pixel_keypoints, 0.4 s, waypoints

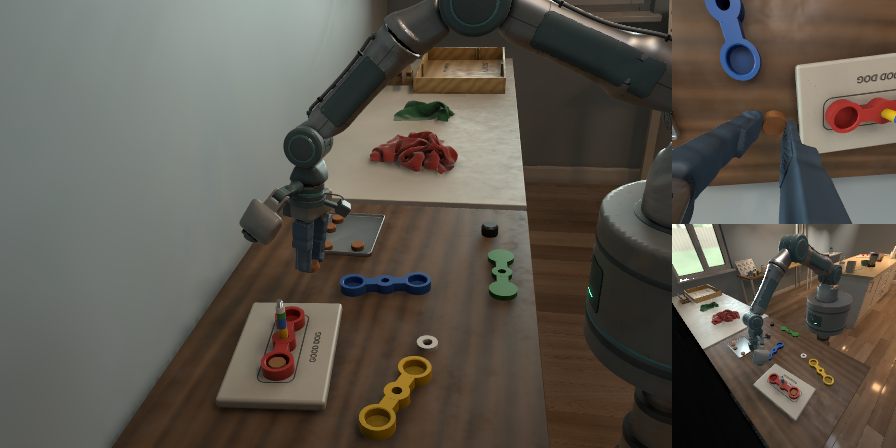R -61 79 1254, -5 91 41, -49 33 -80, 28. Base. Camera 725, -6 -89 -45

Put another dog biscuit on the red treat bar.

R446512432452594432447609430 B500500500
